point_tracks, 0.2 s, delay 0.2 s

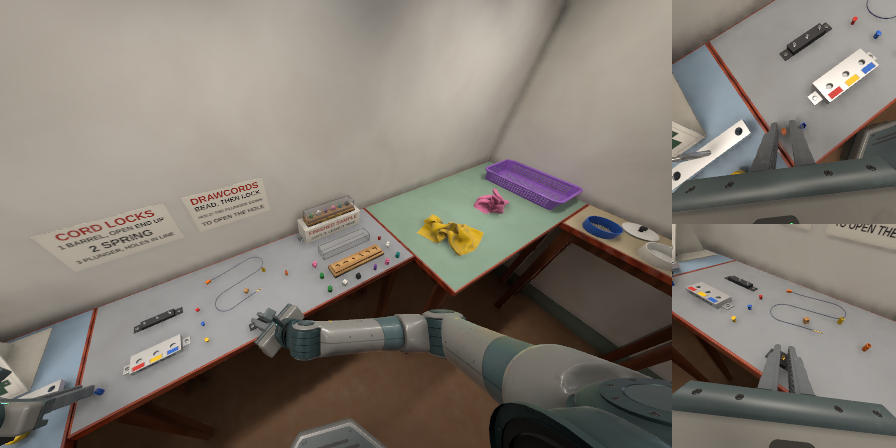R -246 301 709, -68 12 72, 56 -56 62, 13. L -655 431 574, -1 35 93, 100 -1 1, 20. Base. Camera 731, 0 -74 -67
0: (276.0, 326.1, 0.622)
1: (253.2, 322.4, 0.698)
2: (261.3, 313.8, 0.719)
10: (18.2, 411.2, 0.462)
11: (87.7, 390.8, 0.575)
12: (71.7, 391.2, 0.574)
base: (0.000, 0.000, 0.000)

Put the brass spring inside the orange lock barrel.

0: (276.5, 326.9, 0.626)
1: (253.7, 323.1, 0.702)
2: (261.7, 314.5, 0.723)
10: (18.3, 411.2, 0.462)
11: (87.8, 390.8, 0.575)
12: (71.8, 391.2, 0.574)
